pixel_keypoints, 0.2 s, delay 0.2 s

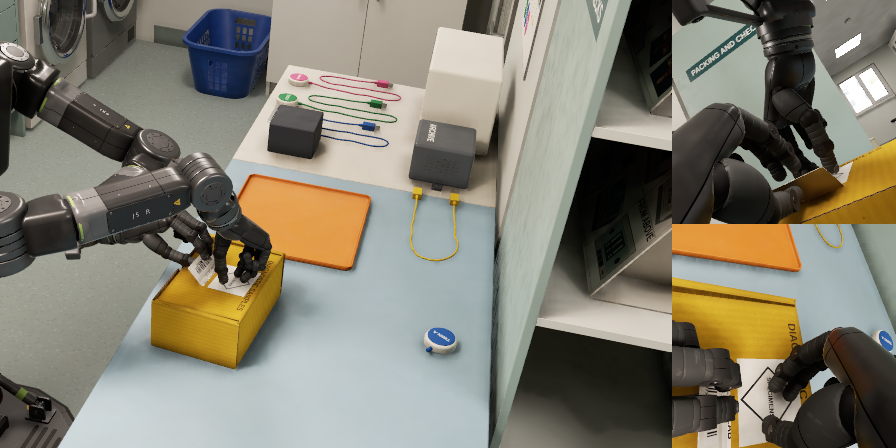R -173 85 1529, -22 87 44, 75 -14 65, 20, tips 15 30 124, 24 64 125, 6 64 125, -10 40 66, -21 39 60. L -232 56 1545, 77 62 12, -60 66 44, 11, tips 15 -34 124, 24 -60 125, 6 -60 125, -10 -40 66, -22 -39 60. Base. Camera 1853, 12 -85 -52

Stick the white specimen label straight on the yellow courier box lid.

R410486502385582500408576502t500500500i500508502m500503501r500500500l500500500 L317484498368557497376543499t500499500i500500500m500500500r500500500l500500500 B500500500
